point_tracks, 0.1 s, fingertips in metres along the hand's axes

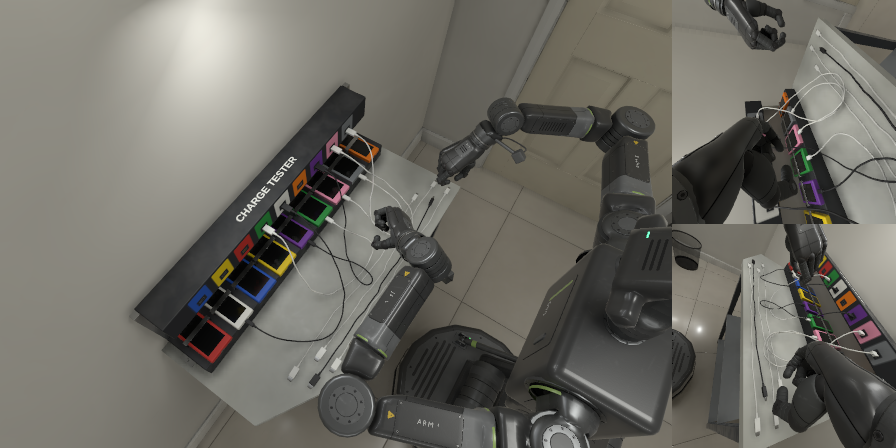R 319 -117 1107, 1 48 88, -92 35 -18, 5, tips 17 33 106, 18 61 108, 6 43 74, -10 40 66, -22 39 60. L 95 19 975, -66 14 74, -32 84 -45, 11, tips 18 -29 106, 18 -66 108, 7 -44 74, -10 -40 66, -21 -39 60. Base. Camera 1049, -1 -48 -88
0: (461.6, 153.4, 1.002)
1: (453.7, 179.3, 1.109)
2: (446.0, 182.2, 1.105)
3 thumb: (0.017, 0.033, 0.106)
4 index: (0.018, 0.061, 0.108)
5 middle: (0.006, 0.043, 0.074)
6 ring: (-0.010, 0.040, 0.066)
7 little: (-0.022, 0.039, 0.060)
10: (413.6, 223.8, 0.887)
11: (372.2, 236.3, 0.968)
12: (375.7, 225.4, 0.982)
13 thumb: (0.018, -0.029, 0.106)
14 index: (0.018, -0.066, 0.108)
15 middle: (0.007, -0.044, 0.074)
16 ring: (-0.010, -0.040, 0.066)
17 little: (-0.021, -0.039, 0.060)
base: (0.000, 0.000, 0.000)

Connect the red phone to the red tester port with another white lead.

0: (456.1, 155.8, 1.013)
1: (449.2, 181.7, 1.120)
2: (440.8, 183.7, 1.117)
3 thumb: (0.017, 0.032, 0.107)
4 index: (0.017, 0.062, 0.108)
7 little: (-0.021, 0.039, 0.060)
10: (404.2, 234.8, 0.881)
11: (363.2, 252.4, 0.954)
12: (364.6, 240.7, 0.969)
13 thumb: (0.018, -0.028, 0.106)
